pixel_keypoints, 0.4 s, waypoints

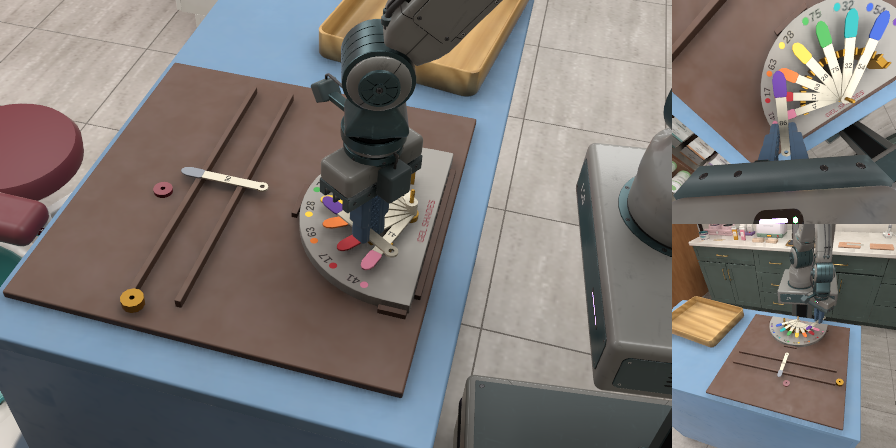R 38 3 943, -1 70 71, 75 -47 47, 13. Camera 1657, 2 -70 -71

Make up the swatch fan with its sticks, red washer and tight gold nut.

R571294586557410586571407572
